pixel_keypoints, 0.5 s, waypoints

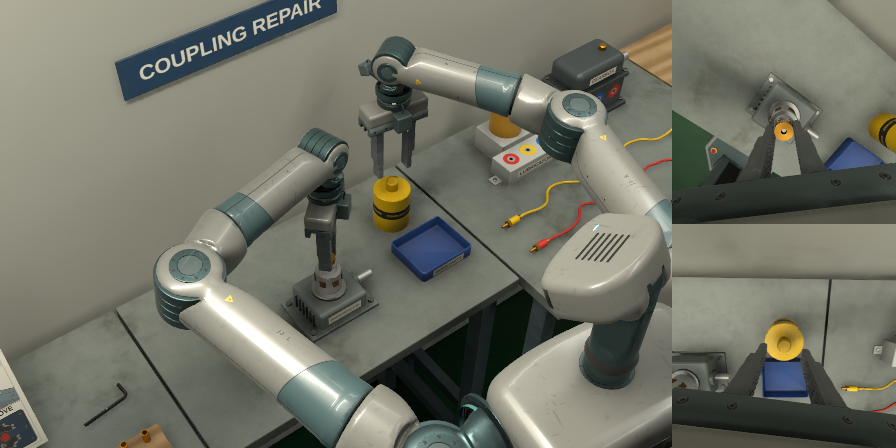R 115 -119 1810, 3 69 73, 89 -35 29, 54. L -16 62 1664, 3 69 72, 19 -72 67, 28. Base. Camera 1394, -3 -69 -72

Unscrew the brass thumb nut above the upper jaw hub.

R556344500 L488481500488543494494552506 B500500500
